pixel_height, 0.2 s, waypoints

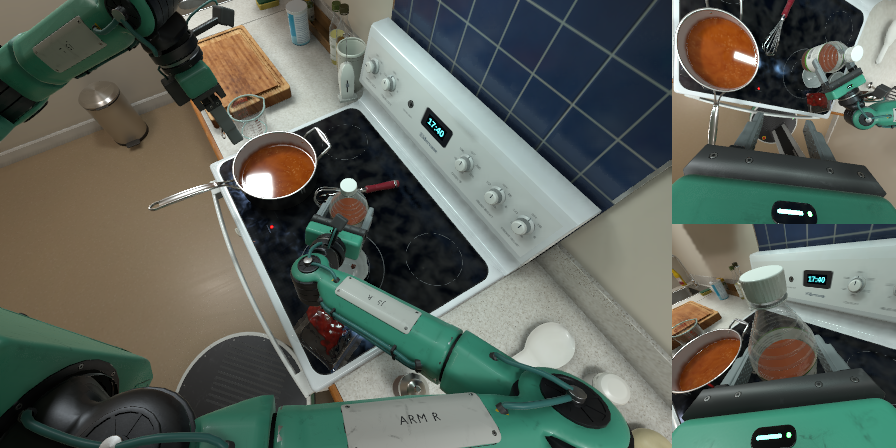R 9 610 350, 32 34 88, 94 0 -34, 83. L -207 419 410, 24 96 -14, 54 -25 -81, 60. Camera 823, -3 89 45, 100 3 0

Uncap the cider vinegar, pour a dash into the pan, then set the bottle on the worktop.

R326202213500499500490 L249139382510509510500
